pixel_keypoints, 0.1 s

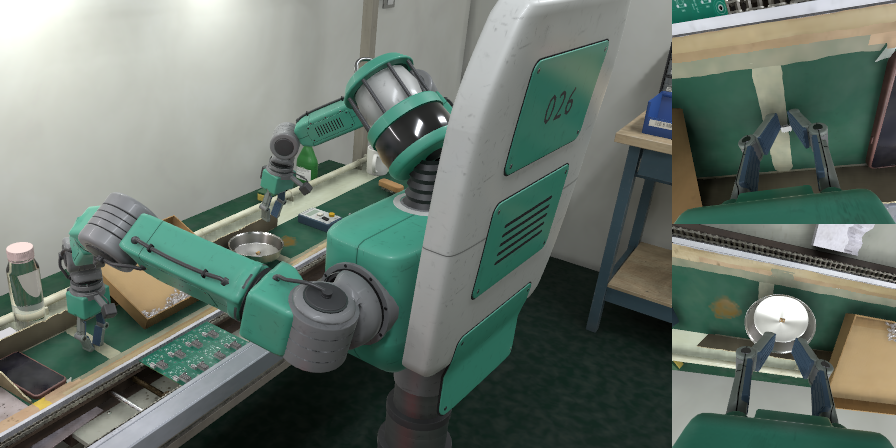R -170 -24 1854, -22 83 52, -61 30 -73, 24. L -519 254 1522, -6 91 41, -50 33 -80, 13. Base. Camera 908, 6 -91 -42

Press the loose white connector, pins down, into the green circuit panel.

R442425500 L253603500253680502263672498 B500500500
